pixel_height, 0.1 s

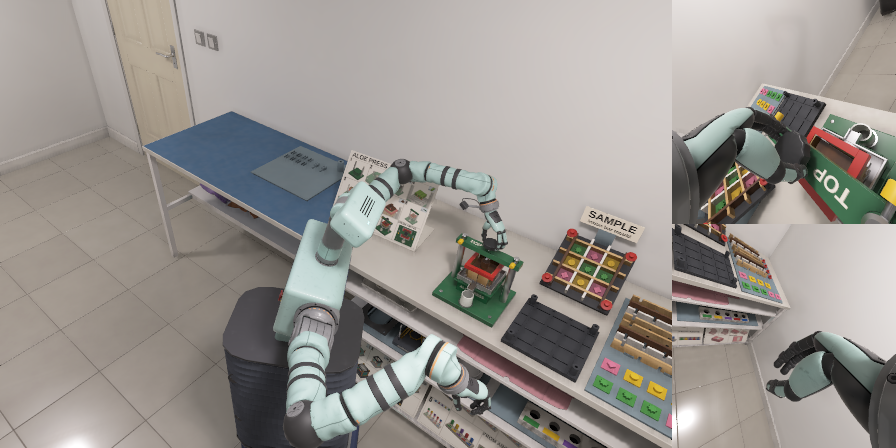R 311 927 567, 0 100 0, 100 0 -7, 17, tips 13 24 105, 20 54 105, 5 54 105. L 557 1005 1228, 1 100 1, -56 0 83, 44, tips 14 -12 105, 20 -68 105, 5 -68 105. Base. Camera 1240, 2 61 79, 100 -3 0

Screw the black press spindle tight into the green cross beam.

R466406312500500500501t500500500 L490242234499552500485t501474494i498513498m500513497 B500500500
